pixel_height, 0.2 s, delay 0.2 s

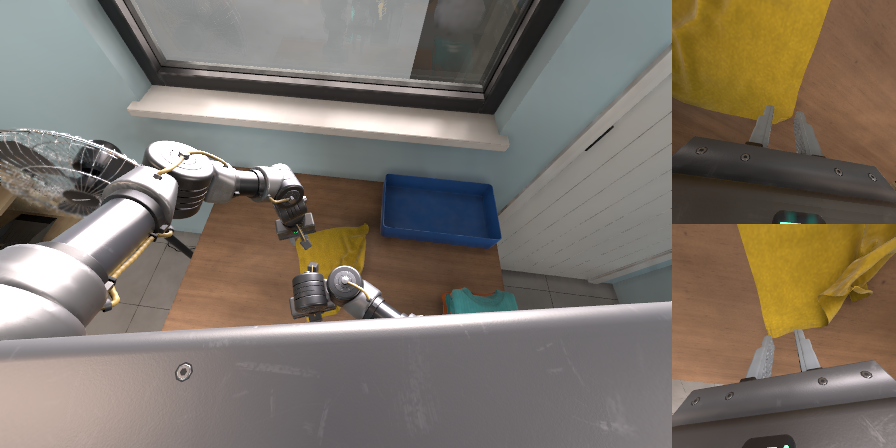R -60 802 153, -1 100 0, 97 1 23, 30. L -118 801 377, 1 100 0, -97 1 -25, 29. Base. Camera 856, 0 88 48, 100 0 0

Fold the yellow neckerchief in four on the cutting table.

R313311048500502500500 L299239048500500500500
